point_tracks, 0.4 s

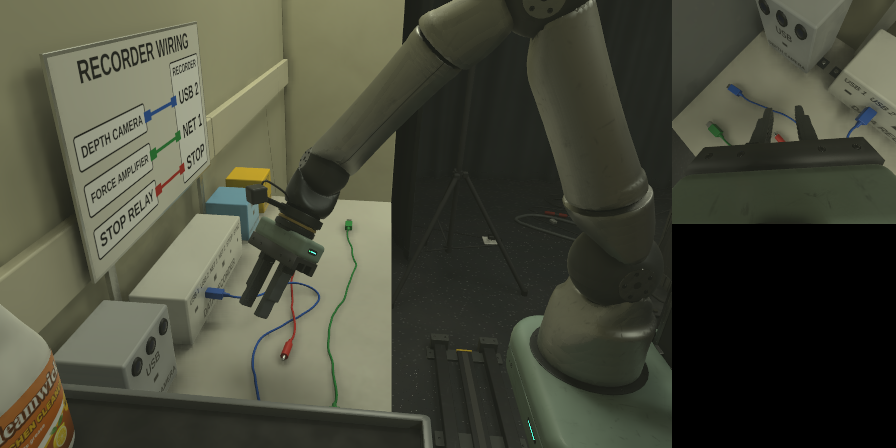R -118 118 746, -45 89 -4, -66 -30 69, 31. Base. Camera 537, 2 -90 -44
0: (292.1, 230.3, 0.750)
1: (264.7, 310.0, 0.728)
2: (245.8, 295.8, 0.763)
base: (0.000, 0.000, 0.000)

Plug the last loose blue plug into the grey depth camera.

0: (282.5, 241.7, 0.726)
1: (266.1, 327.5, 0.695)
2: (238.8, 316.0, 0.720)
